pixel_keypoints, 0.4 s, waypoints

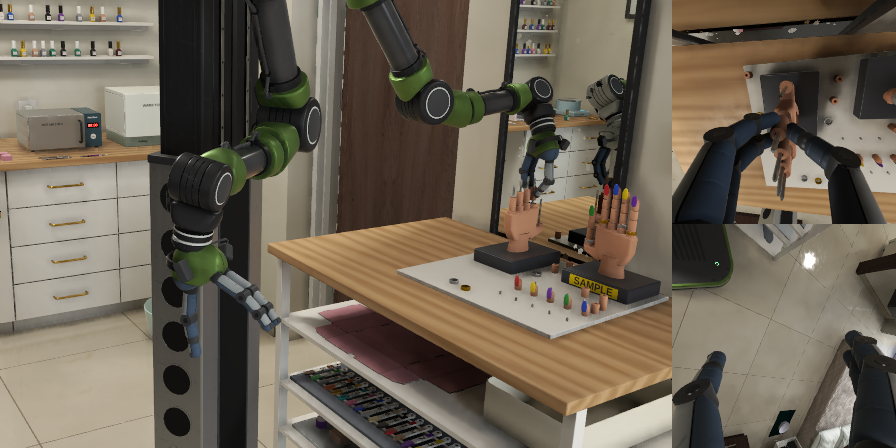R -159 166 1233, 43 90 5, 82 -36 -44, 126, tips 0 -75 146, 12 74 147, -12 74 147. L 495 -84 2032, -9 93 37, 44 37 -82, 4, tips 0 9 145, 12 -13 146, -12 -10 146. Base. Camera 637, 4 -96 -27

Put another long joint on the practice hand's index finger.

R360556500 L705384501698455502694452499t500492497i500509496m500508497 B500500500
